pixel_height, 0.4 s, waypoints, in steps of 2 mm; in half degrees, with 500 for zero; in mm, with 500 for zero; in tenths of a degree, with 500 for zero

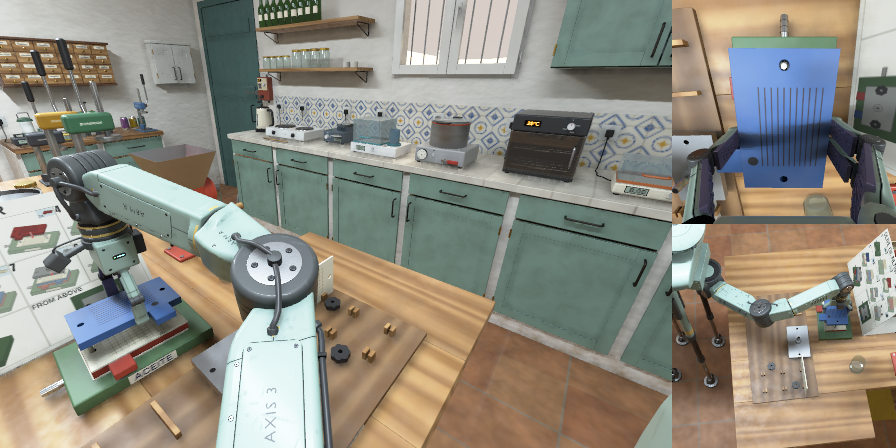R -378 383 465, 0 100 0, -74 0 67, 99. Base. Camera 1368, 0 43 90, 100 0 0

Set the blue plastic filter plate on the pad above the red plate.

R131308488500500500490 B500500500
